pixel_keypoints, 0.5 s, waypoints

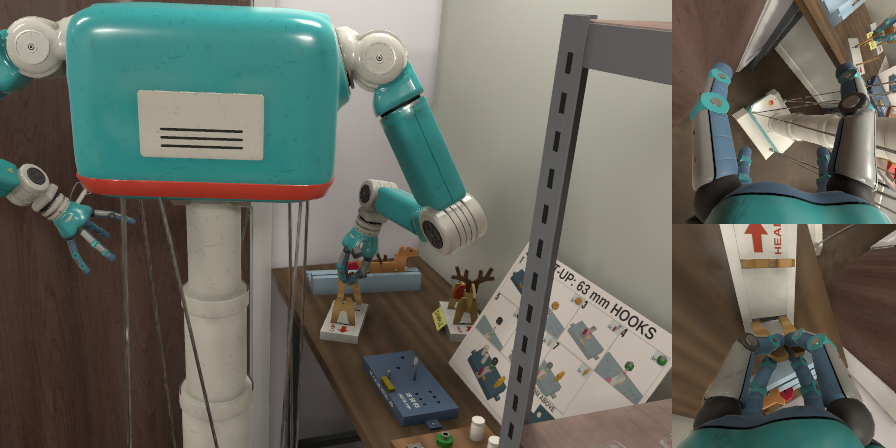R 30 125 1554, -30 88 38, -52 -48 71, 4, tips 0 -8 122, 9 0 122, 0 9 123, -9 0 122. L -508 48 1502, 63 60 49, 68 -74 3, 126, tips 0 73 123, 73 0 123, 0 -73 123, -73 0 123. Base. Camera 1519, 4 -94 -34

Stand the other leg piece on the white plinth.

R529521501514590506510583502t500528477i462501460m500459454r538501461 L229482500295494500251566500 B500500500
